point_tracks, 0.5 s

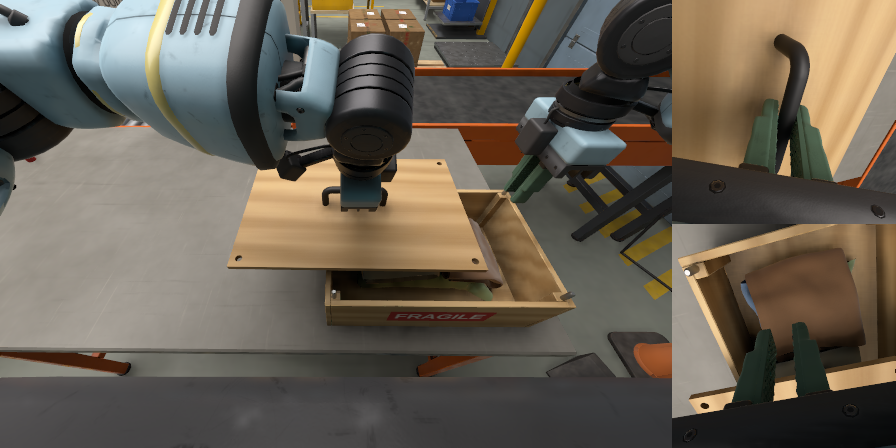R 291 -54 385, 0 61 79, -2 79 -61, 15. L 31 -54 403, 1 22 98, 1 -98 22, 11. Base. Head 0 53. Camera 479, 0 -60 -80
0: (575.9, 117.5, 0.290)
1: (512.0, 181.7, 0.396)
2: (521.7, 197.2, 0.375)
10: (359.7, 155.4, 0.286)
11: (353.2, 181.9, 0.406)
12: (353.3, 199.6, 0.399)
base: (0.000, 0.000, 0.000)
head: (0.001, 0.925)

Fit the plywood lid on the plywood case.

0: (576.0, 117.4, 0.291)
1: (512.0, 181.7, 0.396)
2: (521.8, 197.1, 0.375)
10: (360.2, 154.6, 0.285)
11: (353.6, 184.5, 0.404)
12: (353.7, 195.8, 0.400)
base: (-0.008, -0.062, 0.000)
